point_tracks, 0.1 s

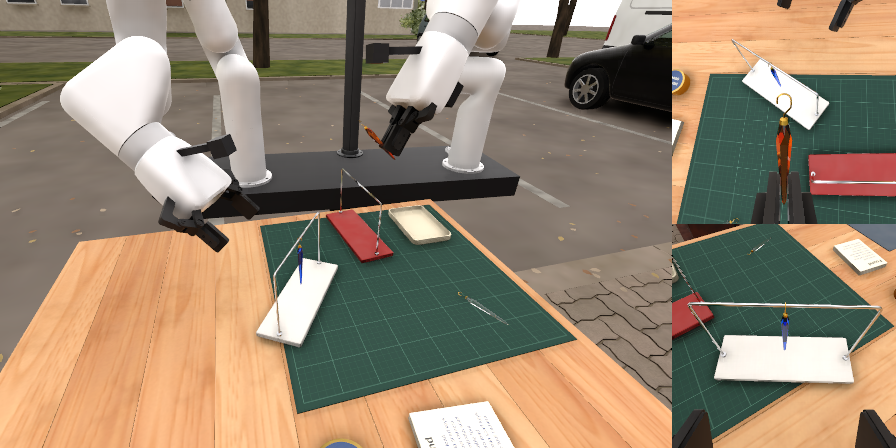R -156 0 536, 71 68 18, -26 49 -83, 89. L 94 -135 544, -46 88 14, -37 -33 87, 5. Camera 404, 2 -86 -51
0: (171.1, 168.1, 0.514)
1: (249.7, 207.1, 0.582)
2: (214.1, 242.3, 0.491)
10: (433.7, 64.3, 0.528)
11: (391.0, 135.6, 0.555)
12: (399.2, 137.5, 0.533)

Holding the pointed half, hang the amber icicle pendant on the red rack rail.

0: (171.1, 168.3, 0.514)
1: (249.7, 207.3, 0.582)
2: (214.0, 242.5, 0.491)
10: (419.4, 66.1, 0.545)
11: (382.5, 135.7, 0.557)
12: (390.8, 136.7, 0.541)
